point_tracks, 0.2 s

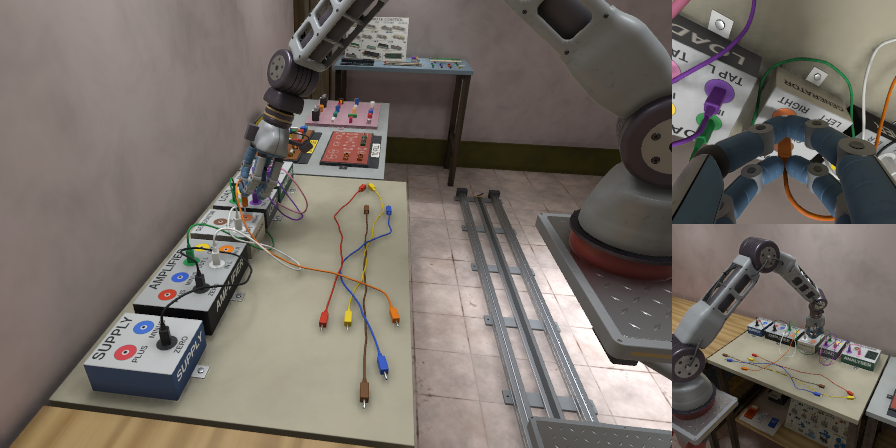R -175 -71 929, -37 87 32, 39 46 -80, 0, tips 18 -3 146, 18 6 147, -18 8 147, -18 -8 146. Base. Camera 514, 2 -87 -49
0: (270.5, 136.3, 0.890)
1: (251.3, 187.6, 0.937)
2: (253.6, 191.4, 0.921)
3: (0.018, -0.003, 0.146)
4: (0.018, 0.006, 0.147)
5: (-0.018, 0.008, 0.147)
6: (-0.018, -0.008, 0.146)
base: (0.000, 0.000, 0.000)

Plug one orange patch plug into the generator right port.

0: (271.7, 141.0, 0.896)
1: (252.5, 191.8, 0.942)
2: (254.8, 195.6, 0.926)
3: (0.018, 0.031, 0.121)
4: (0.018, -0.041, 0.106)
5: (-0.018, -0.038, 0.108)
6: (-0.018, 0.038, 0.108)
